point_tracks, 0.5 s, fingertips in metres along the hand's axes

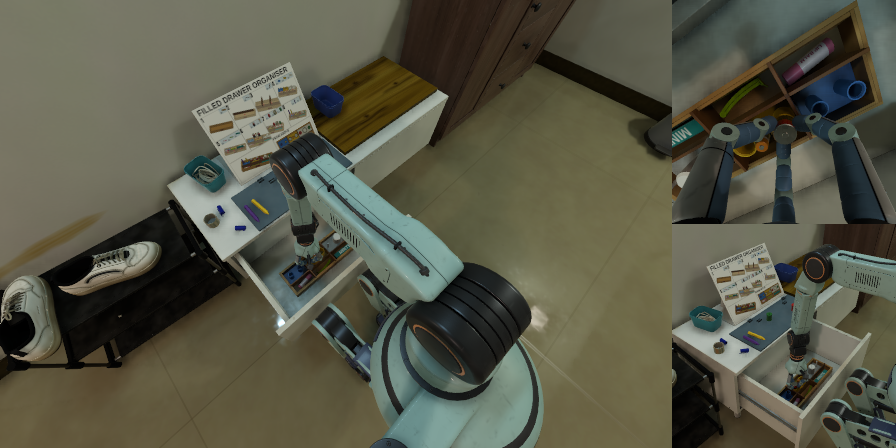R -109 140 1048, -2 56 83, -95 -26 16, 21, tips 0 -18 146, 17 10 146, -16 9 146. Base. Camera 1048, 0 -47 -89
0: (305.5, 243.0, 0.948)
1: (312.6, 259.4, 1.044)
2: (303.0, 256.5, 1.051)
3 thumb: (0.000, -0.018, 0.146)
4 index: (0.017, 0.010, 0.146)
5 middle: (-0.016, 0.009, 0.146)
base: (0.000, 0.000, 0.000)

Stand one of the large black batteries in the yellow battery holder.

0: (305.4, 242.5, 0.944)
1: (314.4, 259.6, 1.039)
2: (301.0, 255.5, 1.048)
3 thumb: (0.000, -0.027, 0.146)
4 index: (0.023, 0.014, 0.146)
5 middle: (-0.024, 0.013, 0.146)
